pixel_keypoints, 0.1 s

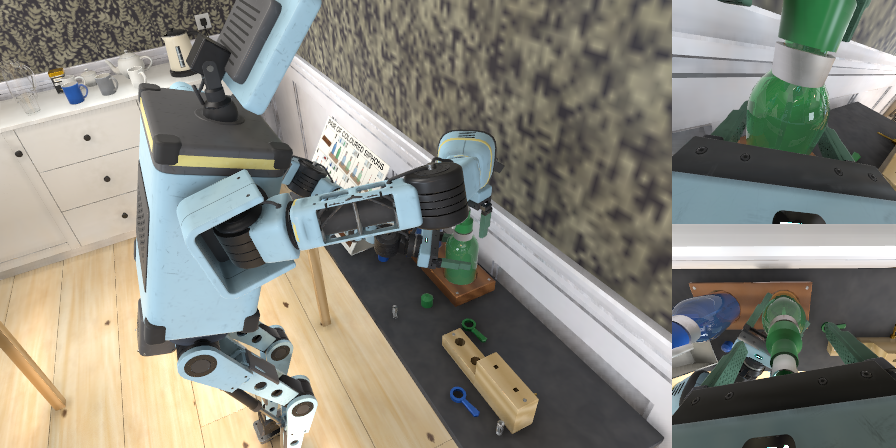R 319 -6 1152, 11 79 60, 59 44 -68, 110. L 341 77 1213, 98 15 -15, -21 63 -75, 83. Base. Camera 941, -11 -79 -61

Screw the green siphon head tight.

R629434500601488484653501516 L582531500628561503628525497 B500500500
